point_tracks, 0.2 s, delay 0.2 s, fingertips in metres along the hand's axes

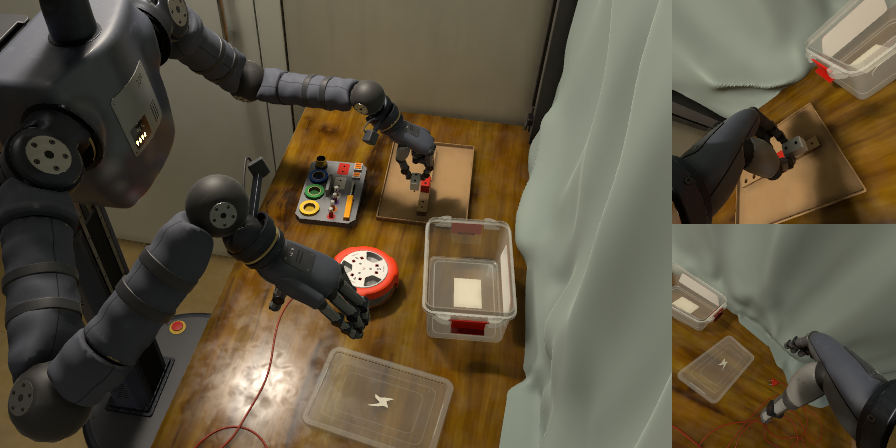R -25 116 923, 3 70 72, 98 11 -16, 96, tips 15 -12 123, 21 106 124, 4 106 125, -13 107 122, -28 104 102. L 182 -110 1539, 8 70 71, -98 -7 18, 7, tips 15 -31 124, 15 -61 125, 7 -44 63, -10 -41 57, -21 -41 52. Base. Camera 1123, -4 -70 -72
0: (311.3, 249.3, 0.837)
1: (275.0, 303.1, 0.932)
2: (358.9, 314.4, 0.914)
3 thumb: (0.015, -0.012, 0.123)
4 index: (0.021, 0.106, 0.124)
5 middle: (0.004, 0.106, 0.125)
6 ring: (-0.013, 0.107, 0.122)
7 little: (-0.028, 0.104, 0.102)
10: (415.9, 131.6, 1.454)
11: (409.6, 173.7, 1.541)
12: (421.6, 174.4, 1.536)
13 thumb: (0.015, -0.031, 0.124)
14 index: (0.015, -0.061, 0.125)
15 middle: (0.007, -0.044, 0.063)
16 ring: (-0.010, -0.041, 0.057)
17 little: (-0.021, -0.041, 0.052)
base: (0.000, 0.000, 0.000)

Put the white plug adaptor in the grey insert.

0: (310.9, 248.6, 0.837)
1: (274.7, 302.6, 0.932)
2: (358.6, 313.8, 0.914)
10: (377.3, 119.7, 1.476)
11: (374.6, 162.1, 1.562)
12: (383.3, 162.5, 1.559)
13 thumb: (0.017, -0.049, 0.117)
14 index: (0.018, -0.044, 0.119)
15 middle: (0.007, -0.045, 0.062)
16 ring: (-0.011, -0.042, 0.056)
17 little: (-0.021, -0.041, 0.051)
base: (0.000, 0.000, 0.001)
